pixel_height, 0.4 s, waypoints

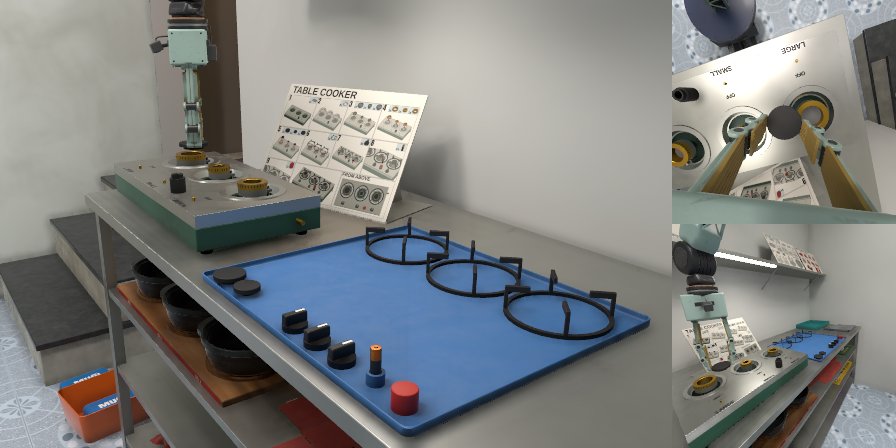R -335 262 1516, 0 100 -1, -15 1 99, 66. Base. Camera 427, 0 30 95, 100 0 0

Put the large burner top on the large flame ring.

R190134155502500500491 B500500500
